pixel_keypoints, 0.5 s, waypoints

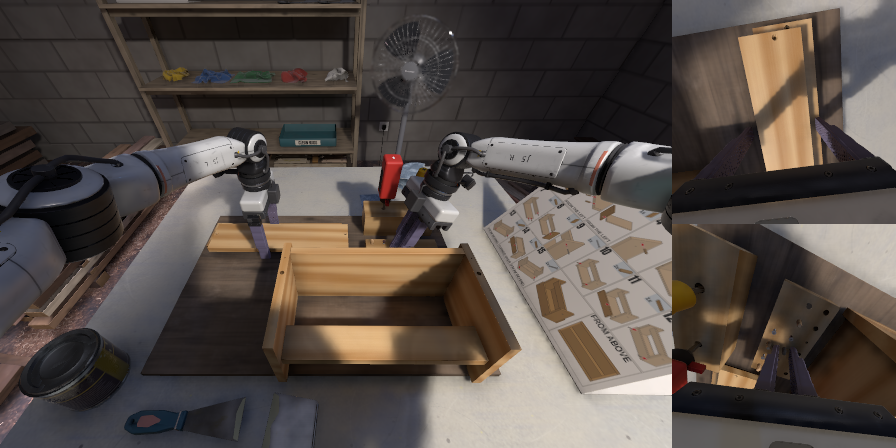R 152 59 620, -30 75 59, 26 66 -71, 18. L -177 33 683, 0 73 68, 0 -68 73, 114. Base. Head 0 43. Camera 529, 0 -73 -68

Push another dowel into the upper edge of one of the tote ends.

R585476497560529488562539508 L425464500437498483429538520 B500500500 E501500
